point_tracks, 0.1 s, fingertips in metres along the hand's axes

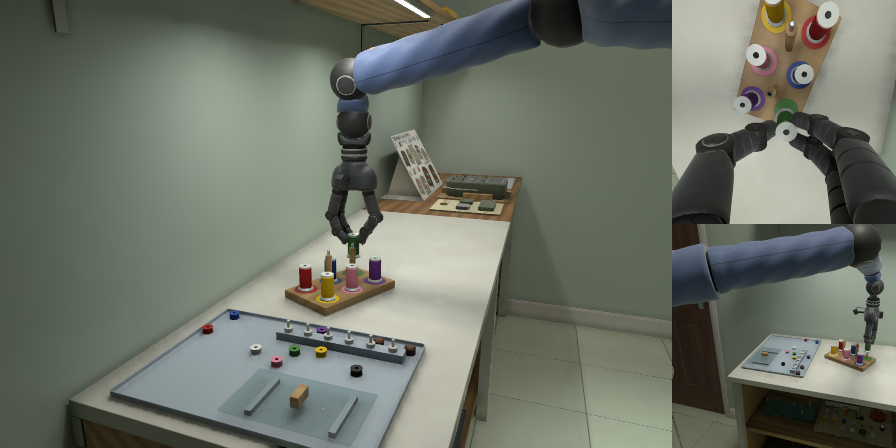R 44 25 1184, 1 97 25, -86 -12 49, 15, tips 0 -19 176, 15 18 178, -15 17 178. Base. Camera 450, -1 -97 -26
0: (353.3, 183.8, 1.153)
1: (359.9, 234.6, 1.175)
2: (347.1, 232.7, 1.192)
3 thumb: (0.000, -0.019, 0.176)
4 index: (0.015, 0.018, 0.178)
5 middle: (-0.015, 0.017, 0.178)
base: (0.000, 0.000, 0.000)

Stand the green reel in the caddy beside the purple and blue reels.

0: (353.3, 185.7, 1.153)
1: (357.2, 236.0, 1.179)
2: (349.7, 234.8, 1.189)
3 thumb: (0.000, -0.009, 0.172)
4 index: (0.015, 0.009, 0.175)
5 middle: (-0.015, 0.008, 0.175)
